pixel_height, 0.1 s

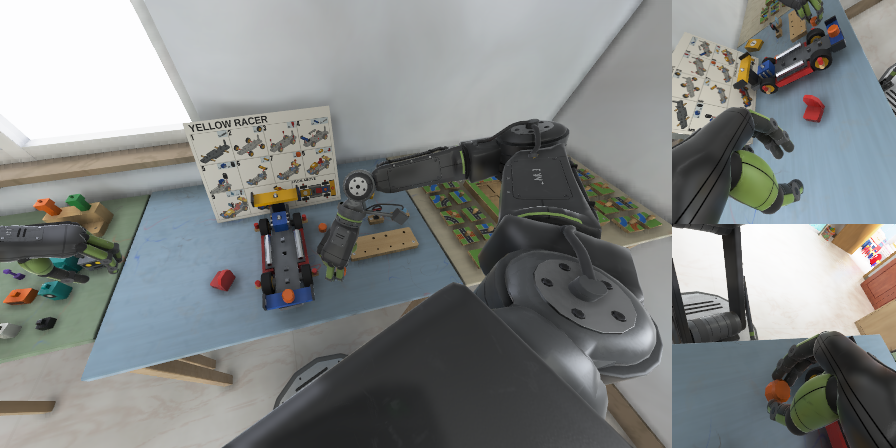R 14 522 266, 0 100 0, -48 0 -88, 21, tips 15 28 124, 24 63 125, 6 65 125, -10 41 57, -21 40 52. L -467 403 201, -1 100 0, -84 -1 -54, 33, tips 16 -23 124, 24 -70 126, 6 -71 125, -10 -41 66, -21 -39 59. Base. Camera 582, 0 78 62, 100 0 0

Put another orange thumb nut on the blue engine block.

R328253092500528500485t501508498i499495499m500496499r499501499l500501499 L095271179500500500499t500500500l501500499 B500500500
